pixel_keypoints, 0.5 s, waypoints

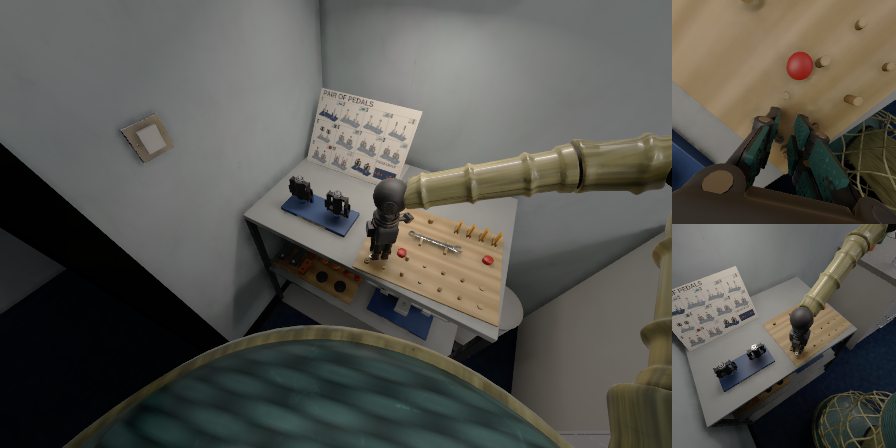R 134 83 770, 1 65 76, 6 76 -65, 20. Camera 683, 0 -65 -76

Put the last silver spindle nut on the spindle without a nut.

R546507518540535516542551516
